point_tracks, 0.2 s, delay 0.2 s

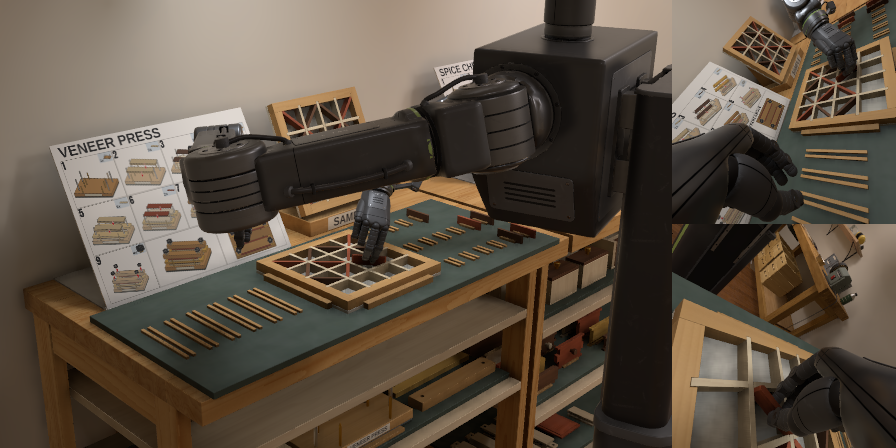R 63 58 1719, -24 93 29, 3 31 -95, 2, tips 12 32 105, 18 47 105, 3 46 104, -8 33 56, -18 33 51. L -151 23 1483, 0 94 35, -2 35 -94, 13, tips 13 -27 105, 20 -52 106, 5 -52 105, -8 -34 56, -18 -33 50. Base. Camera 705, 0 -94 -35
0: (385.7, 193.4, 1.685)
1: (368.8, 252.3, 1.730)
2: (369.7, 256.5, 1.709)
3: (0.012, 0.032, 0.105)
4: (0.018, 0.047, 0.105)
5: (0.003, 0.046, 0.104)
6: (-0.008, 0.033, 0.056)
7: (-0.018, 0.033, 0.051)
10: (237.5, 165.1, 1.441)
11: (238.9, 241.2, 1.468)
12: (241.3, 233.8, 1.499)
13: (0.013, -0.027, 0.105)
14: (0.020, -0.052, 0.106)
15: (0.005, -0.052, 0.105)
16: (-0.008, -0.034, 0.056)
17: (-0.018, -0.033, 0.050)
base: (0.000, 0.000, 0.000)

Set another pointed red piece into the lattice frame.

0: (379.4, 198.4, 1.688)
1: (367.8, 258.4, 1.733)
2: (368.6, 262.1, 1.713)
3: (0.012, 0.039, 0.103)
4: (0.018, 0.045, 0.104)
5: (0.003, 0.043, 0.102)
6: (-0.009, 0.033, 0.056)
10: (237.5, 165.1, 1.442)
11: (238.9, 241.3, 1.468)
12: (241.3, 233.8, 1.499)
16: (-0.008, -0.034, 0.055)
